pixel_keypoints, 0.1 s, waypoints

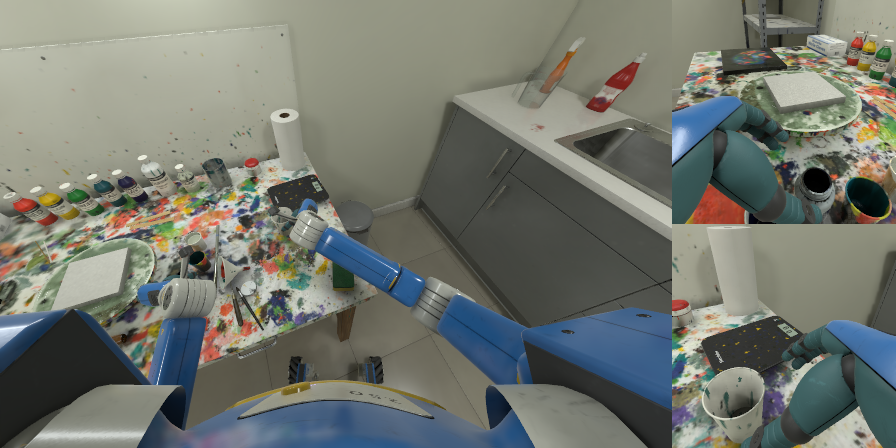R -133 -23 721, -57 23 79, 47 -69 55, 92, tips 16 -7 124, 21 100 125, 4 101 125. L -425 148 586, -24 -3 97, 93 -29 23, 76, tips 15 -1 125, 21 -92 126, 4 -93 125. Base. Head 0 52. Camera 663, 0 -62 -79

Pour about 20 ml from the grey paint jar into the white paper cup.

R476474509449506513468475504t500500500i500501500m500500500 L314609513361575511318594509t500501499i500500500m500500500 B500499500 E495502
